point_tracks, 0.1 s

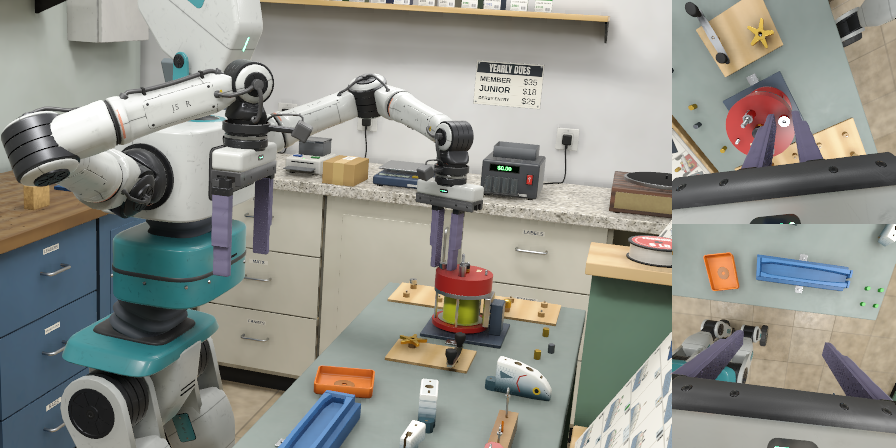R -140 48 1409, -5 97 23, -33 20 -92, 128. L 220 78 1923, -5 97 23, -81 -18 56, 27. Base. Camera 654, 5 -97 -23
0: (243.9, 176.0, 1.381)
1: (261.2, 244.1, 1.477)
2: (219.6, 267.1, 1.340)
10: (447.6, 203.8, 1.896)
11: (432.9, 259.0, 1.936)
12: (452.9, 263.6, 1.910)
base: (0.000, 0.000, 0.000)

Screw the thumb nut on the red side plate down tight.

10: (447.8, 203.6, 1.895)
11: (431.4, 259.9, 1.926)
12: (454.4, 262.1, 1.920)
